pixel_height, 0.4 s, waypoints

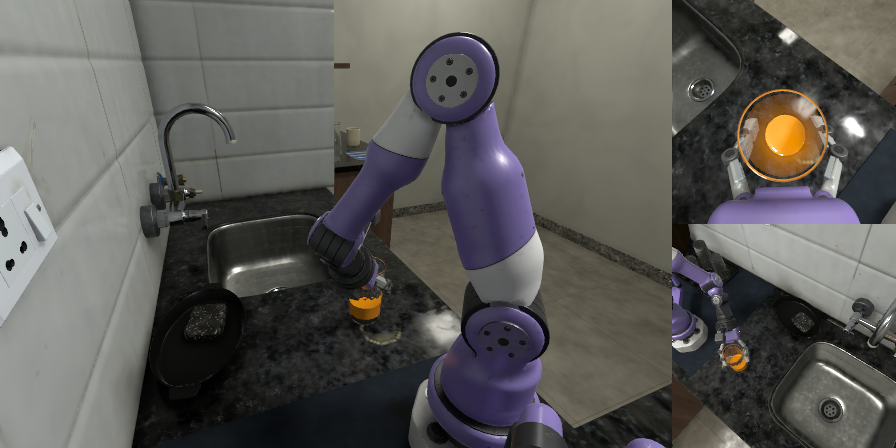R 57 367 512, 27 73 62, 92 0 -40, 62. Camera 442, 0 43 90, 100 0 0

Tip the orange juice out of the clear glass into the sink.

R345252110512492514490
